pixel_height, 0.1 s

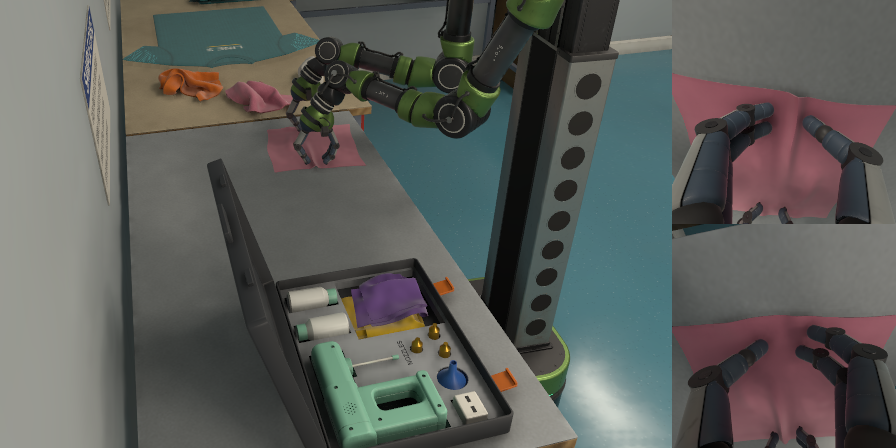R -82 868 1814, 2 100 0, 98 -2 20, 35, tips 0 -26 144, 12 33 146, -12 20 145. L -49 868 1614, 1 100 0, -98 1 -21, 32, tips 0 29 144, 12 -19 145, -12 -20 145. Base. Camera 884, 0 56 83, 100 0 0

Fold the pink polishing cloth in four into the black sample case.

R307126013500500500465t500522492i500476494m500481494 L318158013500500499468t500475492i500518494m500518494 B500500500
